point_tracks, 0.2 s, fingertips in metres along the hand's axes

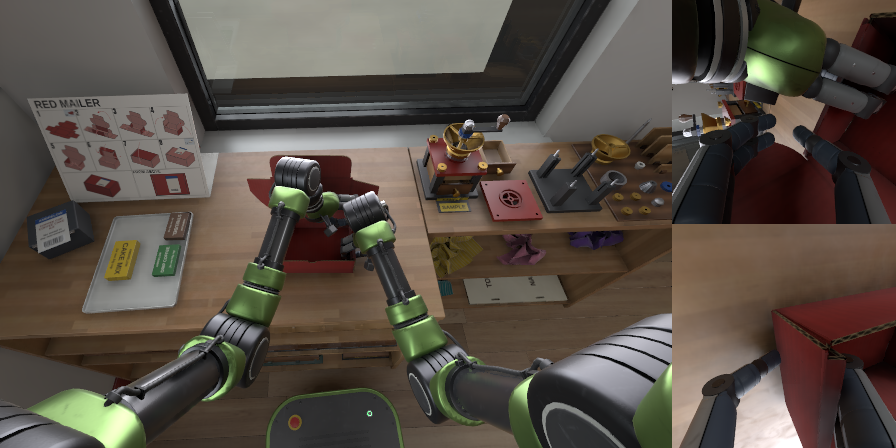R 46 82 898, -36 41 84, -93 -19 -31, 5, tips 0 -11 144, 12 11 145, -12 12 146. L 56 -20 846, 78 17 60, -58 55 60, 18, tips 0 18 146, 12 -17 147, -12 -17 147. Base. Camera 819, 0 -54 -84
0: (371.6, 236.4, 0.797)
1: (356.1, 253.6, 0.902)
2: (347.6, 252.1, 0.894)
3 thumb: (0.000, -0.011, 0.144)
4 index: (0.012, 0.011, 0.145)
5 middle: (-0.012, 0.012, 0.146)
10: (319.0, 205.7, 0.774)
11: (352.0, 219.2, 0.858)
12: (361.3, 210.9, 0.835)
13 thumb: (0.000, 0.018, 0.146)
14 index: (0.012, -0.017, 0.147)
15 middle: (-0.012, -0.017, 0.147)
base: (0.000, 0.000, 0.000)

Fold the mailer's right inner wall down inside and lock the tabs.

0: (371.6, 236.8, 0.799)
1: (355.1, 253.7, 0.903)
2: (348.4, 252.6, 0.896)
3 thumb: (0.000, -0.008, 0.143)
4 index: (0.012, 0.004, 0.143)
5 middle: (-0.012, 0.003, 0.142)
10: (318.9, 206.0, 0.775)
11: (351.9, 219.5, 0.859)
12: (361.1, 211.2, 0.836)
13 thumb: (0.000, 0.019, 0.146)
